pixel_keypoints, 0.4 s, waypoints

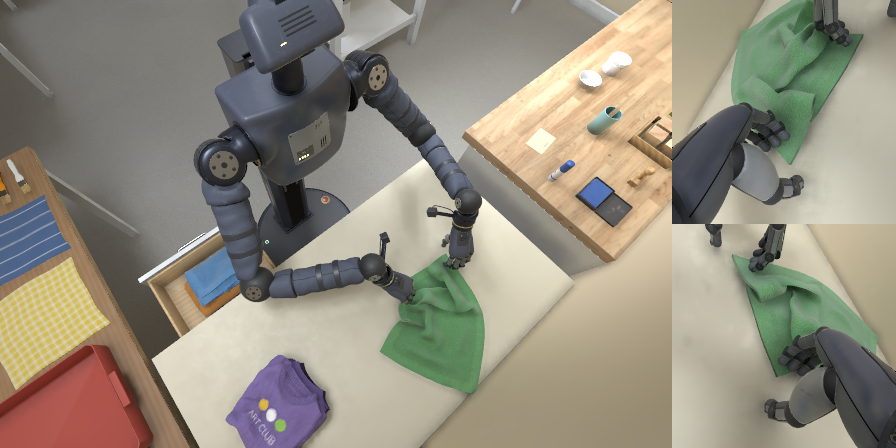R 187 200 1025, -6 37 93, 96 26 -4, 46, tips 15 17 125, 21 77 125, 4 78 125, -13 78 122, -28 80 109. L 367 99 1071, -2 34 94, -5 -94 34, 46, tips 15 -16 124, 21 -78 125, 4 -78 126, -12 -78 121, -28 -79 109. Base. Camera 1839, 2 -38 -92

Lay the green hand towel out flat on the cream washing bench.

R550584497533592497550599498t500500500i500500500m500499501r500500499l500500500 L608524506594528503597551507t500500500i499501501m500500500l500500500 B500500500
